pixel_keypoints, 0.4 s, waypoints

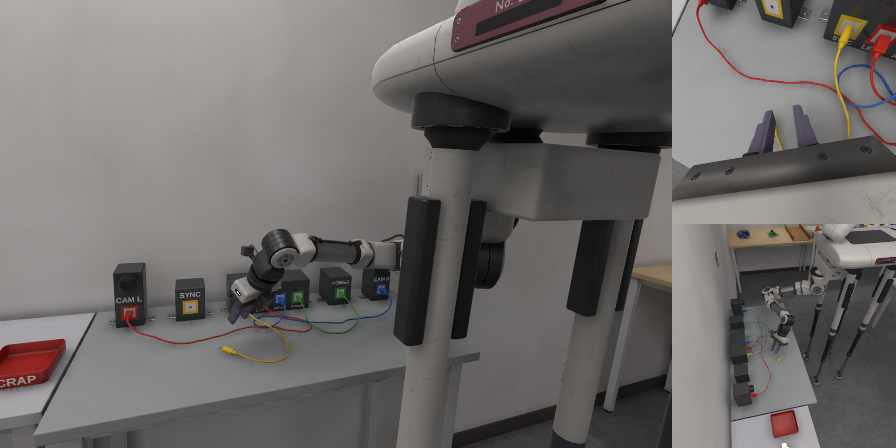R -230 216 874, -50 74 45, 55 -12 82, 26. Base. Camera 468, 6 -98 -18

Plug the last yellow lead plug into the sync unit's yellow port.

R425605464393662456407651461 B500500500
